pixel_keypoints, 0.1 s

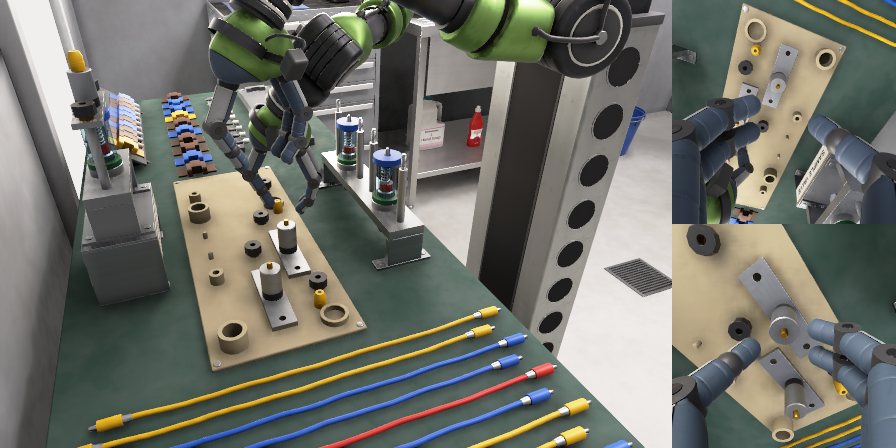R -79 -38 777, 2 84 54, 99 7 -14, 36, tips 0 -27 145, 12 26 147, -12 26 147. L -85 -82 576, 2 85 53, -81 32 -48, 36, tips 0 27 145, 12 -26 147, -12 -26 146. Base. Camera 478, -2 -85 -53

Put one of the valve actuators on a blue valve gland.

R442368505430473505466478504t500500500i500500500m500500501 L415232500406401502446384498t500500500i500501500m500500500 B500500500
